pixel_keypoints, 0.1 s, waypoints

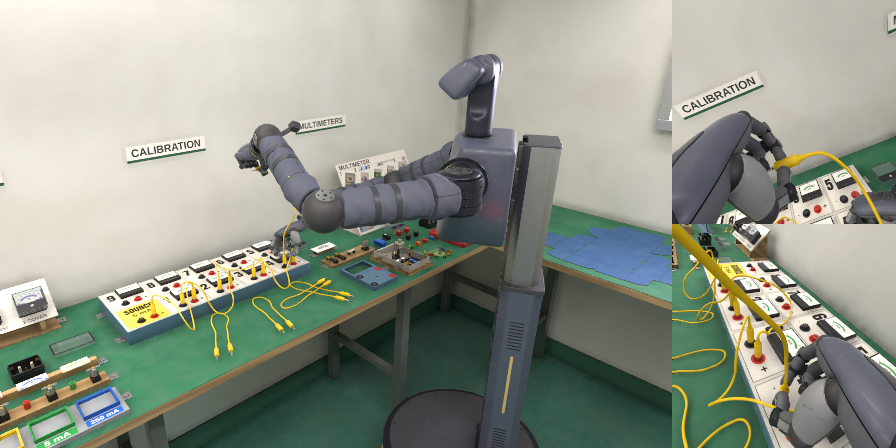R -172 115 1593, -6 99 -13, -100 -6 5, 1, tips 19 35 107, 19 57 109, 7 45 63, -10 43 56, -22 42 51. L -229 -154 1430, 2 66 75, 67 55 -50, 0, tips 18 -37 105, 19 -57 107, 7 -45 63, -10 -43 56, -22 -41 51. Base. Camera 776, 0 -93 -37

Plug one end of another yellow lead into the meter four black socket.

R450499501450553501444552501t502523485i505477483m500500501r500498501l500500500 L417374500425424500421419500t503483492i505519485m500500500r500500500l501501501 B500500500
